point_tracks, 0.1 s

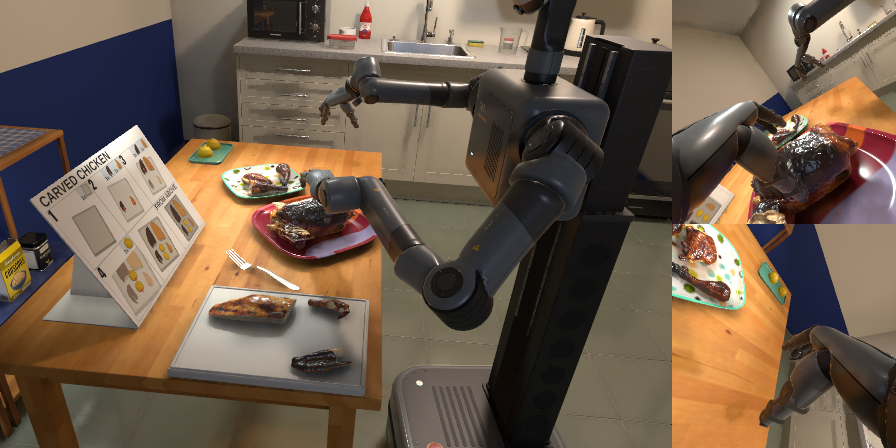R 13 -334 1644, 12 62 77, -92 -22 32, 95, tips 17 -9 123, 29 103 125, 6 103 125, -18 102 121. L -36 -59 1260, -16 48 86, 26 86 -44, 93, tips 17 8 123, 29 -101 125, 6 -102 125, -17 -101 121. Base. Camera 1411, 5 -88 -48
0: (334.5, 90.5, 1.551)
1: (355.3, 123.5, 1.626)
2: (322.8, 118.1, 1.663)
3: (0.017, -0.009, 0.123)
4: (0.029, 0.103, 0.125)
5: (0.006, 0.103, 0.125)
6: (-0.018, 0.102, 0.121)
10: (327.7, 172.1, 1.157)
11: (326.4, 218.7, 1.236)
12: (315.1, 180.9, 1.285)
13: (0.017, 0.008, 0.123)
14: (0.029, -0.101, 0.125)
15: (0.006, -0.102, 0.125)
16: (-0.017, -0.101, 0.121)
base: (0.000, 0.000, 0.000)

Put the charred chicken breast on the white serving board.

0: (334.5, 90.4, 1.551)
1: (355.4, 123.5, 1.626)
2: (322.8, 118.0, 1.663)
5: (0.006, 0.102, 0.125)
10: (328.7, 178.5, 1.162)
11: (326.4, 223.1, 1.245)
12: (315.0, 184.5, 1.289)
13: (0.017, 0.008, 0.124)
